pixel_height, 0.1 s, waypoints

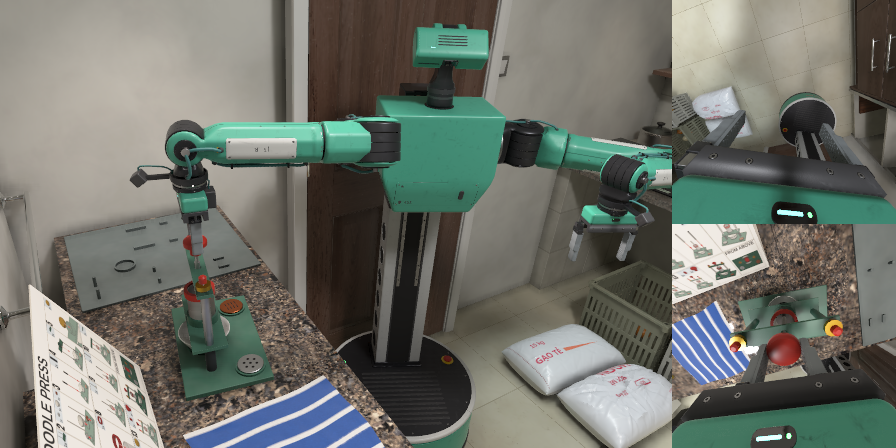R -265 536 900, -1 100 0, -36 0 93, 46. L 641 626 1045, 0 100 0, -100 0 -7, 110. Base. Camera 814, 2 47 88, 100 -3 0

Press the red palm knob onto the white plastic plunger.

R195243274500500500490 L596254188500500500500 B500500500
